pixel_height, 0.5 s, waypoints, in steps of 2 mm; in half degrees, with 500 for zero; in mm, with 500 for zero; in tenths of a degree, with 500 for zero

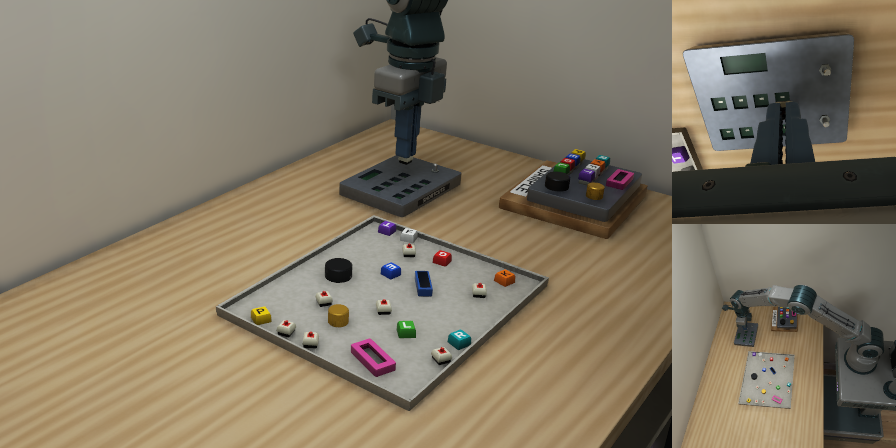R 108 436 1100, 0 100 0, 63 0 77, 3. Base. Camera 1318, 1 45 89, 100 -2 0

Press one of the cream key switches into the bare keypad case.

R404161430500501500497 B500500500
